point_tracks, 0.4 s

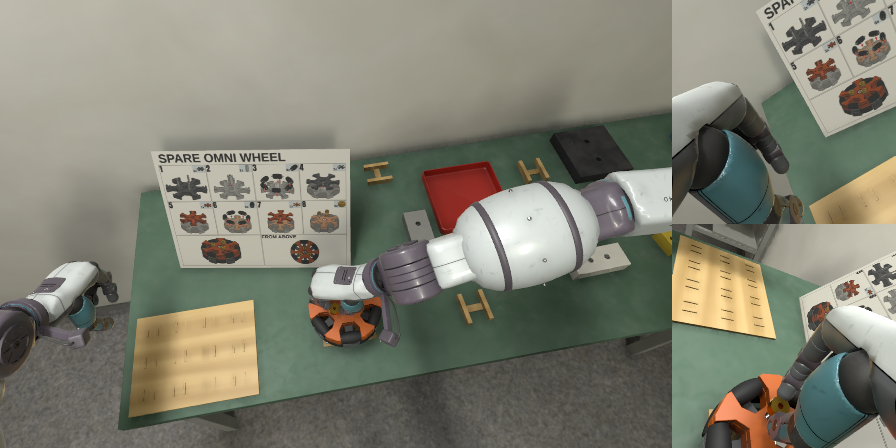R -1 166 816, 0 50 87, -94 -30 17, 5, tips 21 41 153, 24 77 154, 9 55 80. L -416 153 735, 3 50 86, 13 85 -50, 14, tips 21 -34 153, 23 -82 155, 8 -54 93. Base. Camera 1687, -3 -51 -86
0: (334.4, 283.0, 0.713)
1: (340.2, 307.2, 0.814)
2: (328.6, 303.0, 0.819)
3: (0.021, 0.041, 0.153)
4: (0.024, 0.077, 0.154)
5: (0.009, 0.055, 0.080)
10: (66.8, 282.1, 0.632)
11: (105.3, 315.9, 0.727)
12: (108.2, 298.2, 0.744)
13: (0.021, -0.034, 0.153)
14: (0.023, -0.082, 0.155)
15: (0.008, -0.054, 0.093)
base: (0.000, 0.000, 0.000)

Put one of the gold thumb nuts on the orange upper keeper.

0: (335.5, 284.6, 0.722)
1: (339.5, 308.1, 0.824)
2: (330.4, 304.8, 0.827)
3: (0.022, 0.049, 0.151)
4: (0.025, 0.069, 0.152)
5: (0.009, 0.055, 0.079)
10: (66.8, 282.0, 0.632)
11: (105.3, 316.0, 0.727)
12: (108.2, 298.2, 0.744)
14: (0.023, -0.082, 0.154)
